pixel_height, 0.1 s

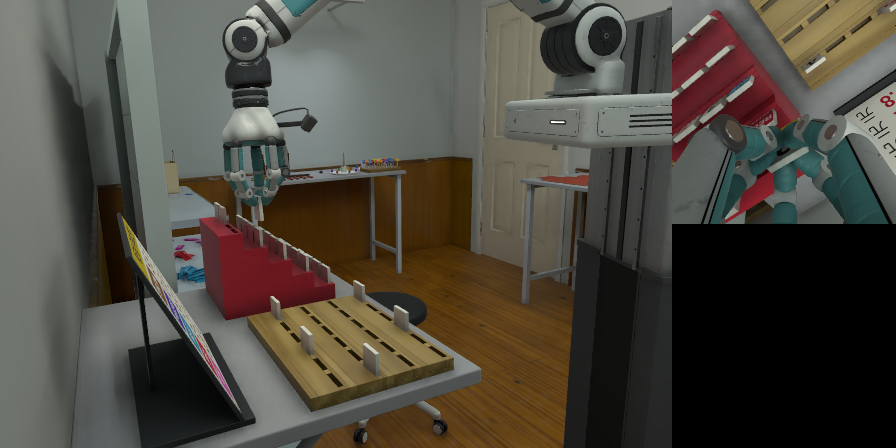R -136 134 840, 3 100 -9, -91 -1 -42, 12, tips 0 -13 145, 12 -6 145, 8 13 146, -8 13 146, -12 -6 146. Camera 324, -1 22 98, 100 3 0

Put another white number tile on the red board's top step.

R238192194499500501488t500500500i498502498m498496498r502496498l502503498
